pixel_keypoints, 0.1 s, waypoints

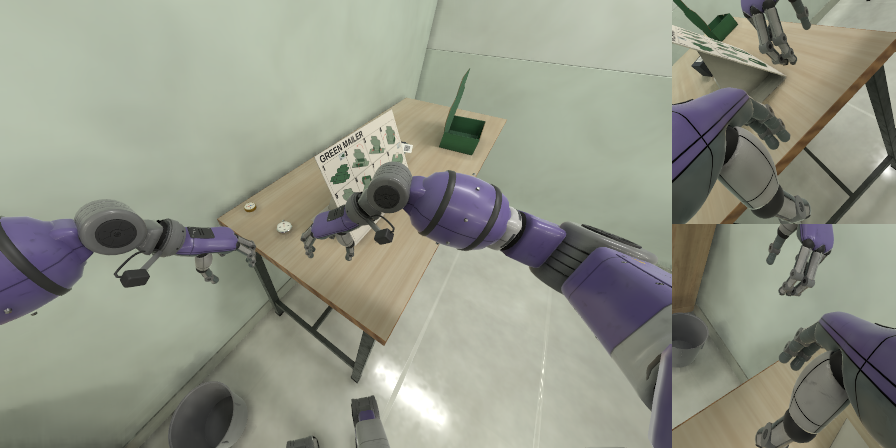R -15 69 522, 0 68 73, -99 -12 11, 72, tips 15 3 124, 23 90 126, 6 91 125, -10 40 66. L -230 101 499, 0 69 73, -81 43 -40, 64, tips 15 -7 124, 24 -86 125, 7 -86 125, -10 -40 66. Base. Camera 571, 0 -69 -73

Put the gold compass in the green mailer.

R492488501513546500473538501t500500500i501500500m500500500r500500500 L374513500376581497415551504t500500500i500500500m500500500r500500500 B516529461
